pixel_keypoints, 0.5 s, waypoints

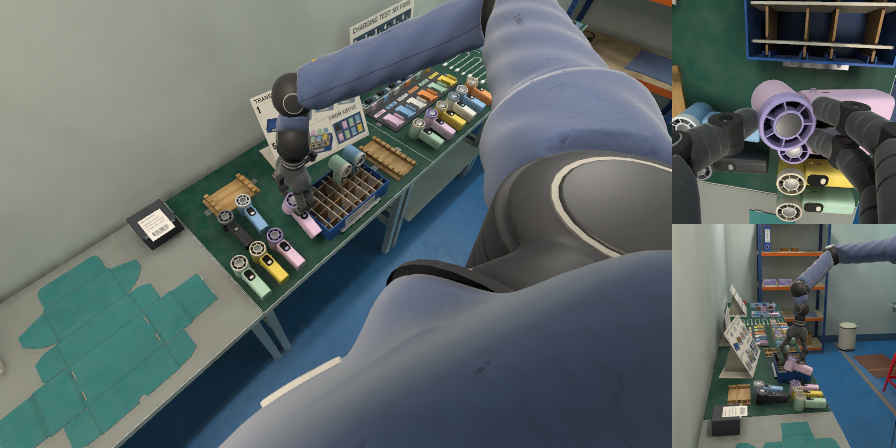R -130 -74 958, -13 46 88, 69 68 -26, 42, tips 0 -33 176, 15 32 178, -15 31 177. Base. Camera 1720, 0 -55 -83

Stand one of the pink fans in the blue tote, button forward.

R490412480467416468476437494t500522492i500482495m500484495 B500500500
